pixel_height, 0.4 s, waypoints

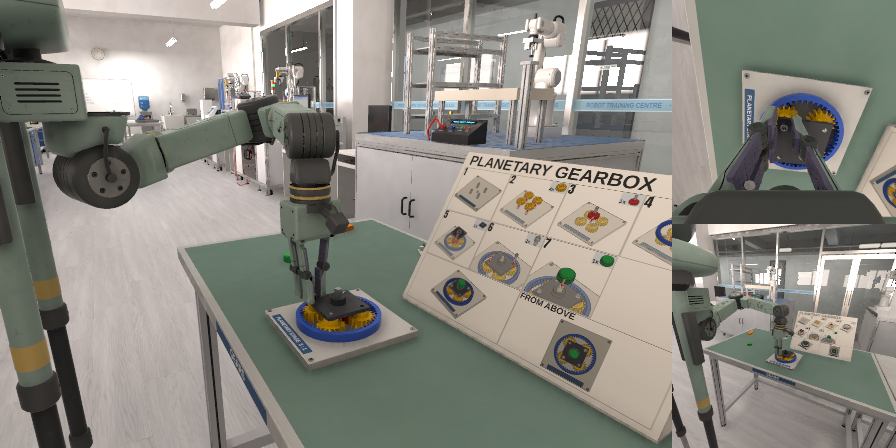R -40 291 648, 0 100 0, 81 0 58, 18. Base. Camera 354, 0 27 96, 100 0 0

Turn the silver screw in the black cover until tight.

R310287063500392500500 B500500500
